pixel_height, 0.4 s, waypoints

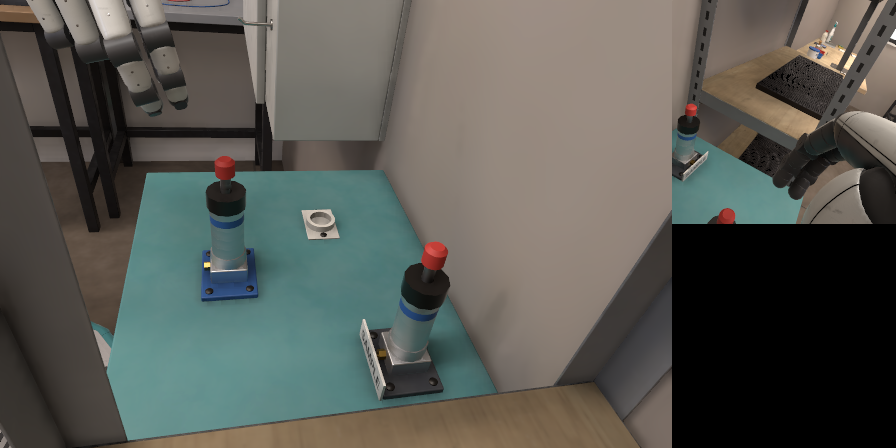R -154 193 465, 28 96 -6, 26 -13 -96, 70, tips 21 20 177, 33 112 178, 9 112 178, -14 57 93, -30 55 85. Camera 450, 7 61 79, 99 -11 0

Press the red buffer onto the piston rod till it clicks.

R154072262500500500501t500500500i500500500m500500500r500500500l500500500
